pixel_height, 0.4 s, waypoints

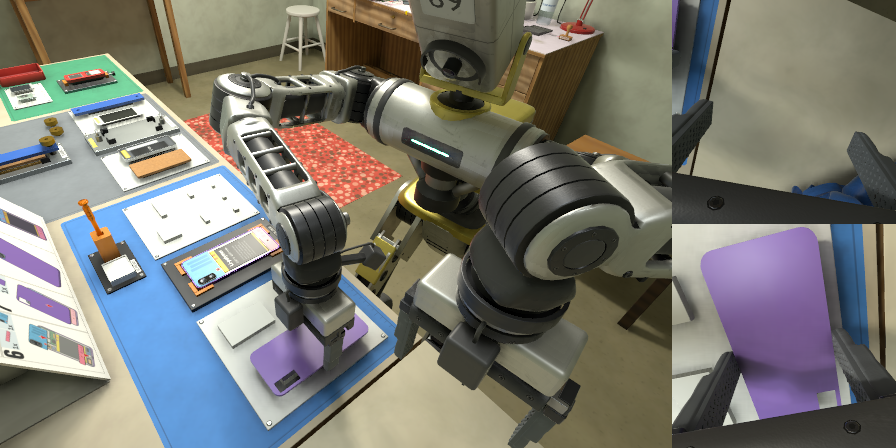R -15 488 306, 0 100 0, 64 0 -77, 75. L 126 346 171, 0 100 0, 73 0 -68, 110. Base. Camera 523, 3 66 75, 100 -4 0

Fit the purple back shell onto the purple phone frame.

R251269039500500500496 B500500500
